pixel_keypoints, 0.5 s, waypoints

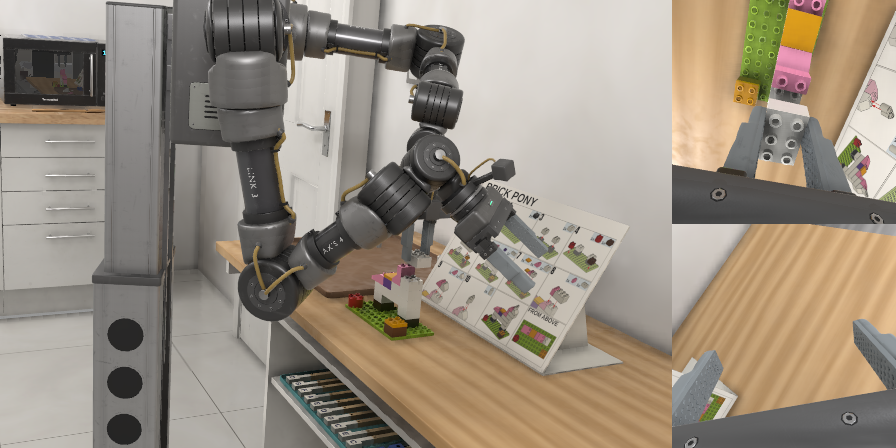R 284 59 1170, 71 70 0, -37 38 -85, 110. L 153 57 1545, -8 97 24, 89 -4 45, 30. Base. Camera 566, 7 -97 -24

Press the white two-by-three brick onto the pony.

R635473500 L584459502582548497573550506 B500500500
